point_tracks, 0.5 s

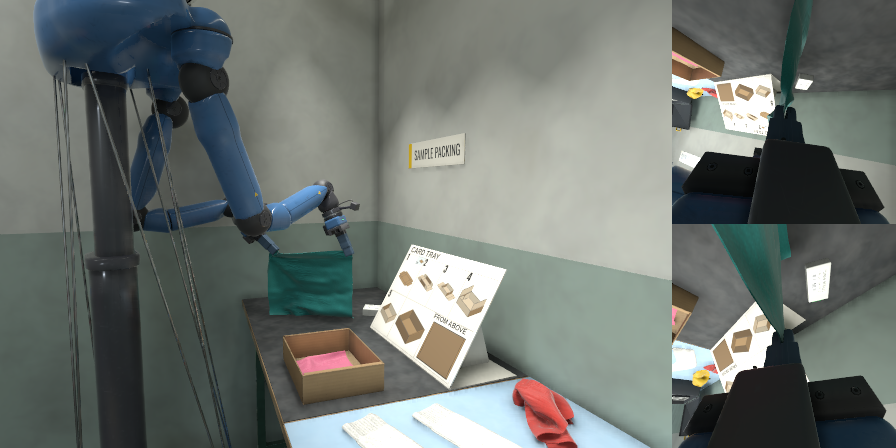R 43 93 1340, 39 92 -2, 28 -10 95, 2. L -219 91 1416, 72 68 -14, 28 -9 96, 3. Base. Camera 462, -1 -100 -10
0: (333.7, 217.9, 1.343)
1: (347.0, 251.5, 1.330)
2: (348.7, 250.4, 1.351)
10: (249.4, 225.5, 1.433)
11: (274.2, 248.2, 1.427)
12: (271.5, 249.2, 1.405)
base: (0.000, 0.000, 0.000)

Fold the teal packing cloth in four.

0: (328.4, 234.0, 1.291)
1: (342.3, 269.1, 1.277)
2: (344.2, 267.7, 1.299)
10: (241.2, 240.9, 1.381)
11: (266.9, 264.5, 1.375)
12: (263.9, 265.9, 1.353)
base: (0.000, 0.000, 0.001)
